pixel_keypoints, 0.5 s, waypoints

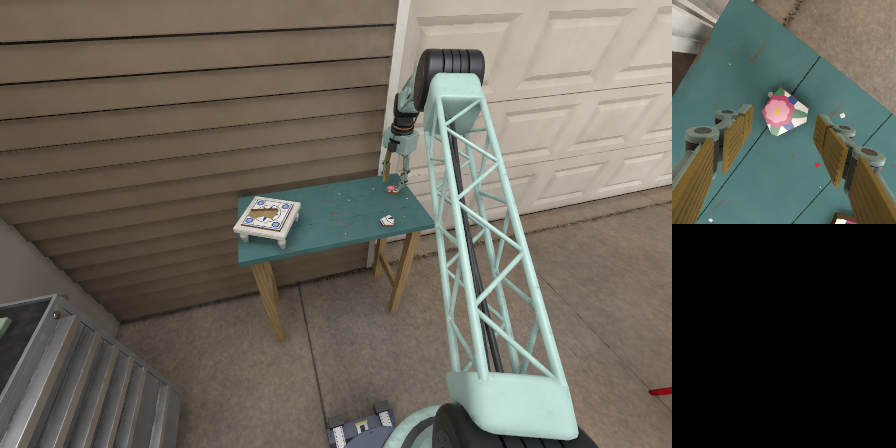R 264 -200 1272, 0 72 69, 69 50 -53, 75. Camera 800, 0 -72 -69

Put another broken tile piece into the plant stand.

R559408517547435516563448516
